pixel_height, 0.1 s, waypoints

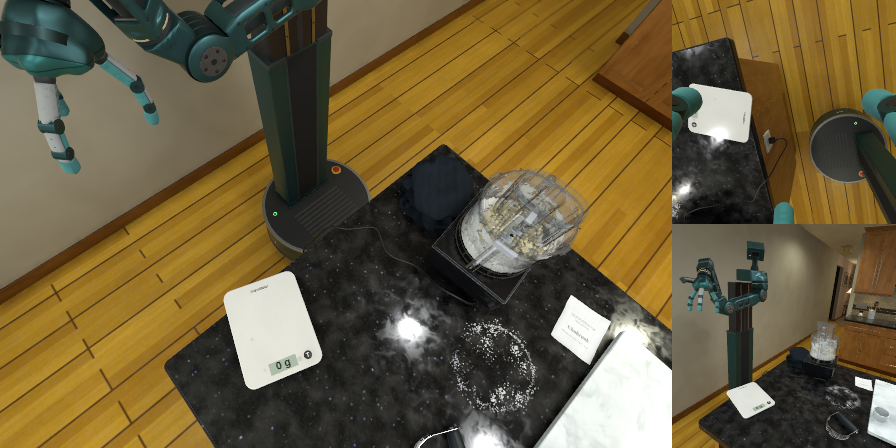R -320 400 335, -7 97 -22, 1 22 97, 131, tips 0 -75 154, 63 36 155, -63 36 155. Camera 824, 4 90 43, 100 -5 0

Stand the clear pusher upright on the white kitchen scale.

R109132424491490499503t500500498i500501498m500501498
